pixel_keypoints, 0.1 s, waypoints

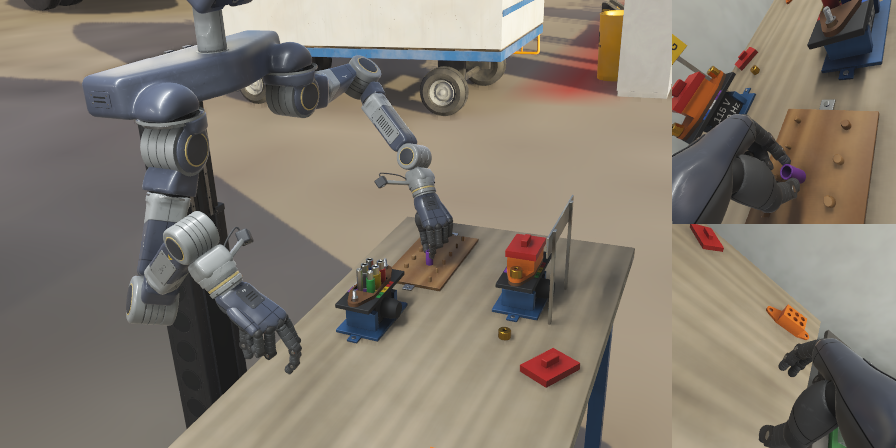R -109 220 1167, 7 91 40, 88 13 -45, 69, tips 15 5 125, 24 88 126, 6 89 126, -10 40 66, -21 39 60. L 229 67 1739, 8 92 40, -29 -36 89, 7, tips 15 -30 124, 15 -62 126, 6 -44 74, -10 -40 66, -22 -39 59. Base. Camera 1668, -7 -91 -40

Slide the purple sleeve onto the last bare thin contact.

R425603499410688501457707499t500500500i500500500m500500500r500500500l500500500 L590472500590536498593541502t500497500i501505500m500500499r500499499l500500498 B500500500
